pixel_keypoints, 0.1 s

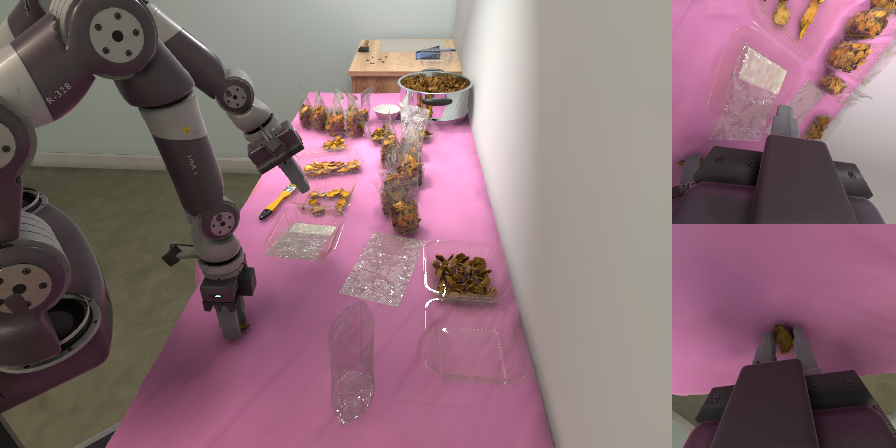R -174 171 802, 3 83 55, -8 55 -83, 28. L -67 -79 932, 49 68 55, 85 -50 -14, 0. Camera 595, -4 -83 -56

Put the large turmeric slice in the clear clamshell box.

R387567500402634498395661503 L432370500
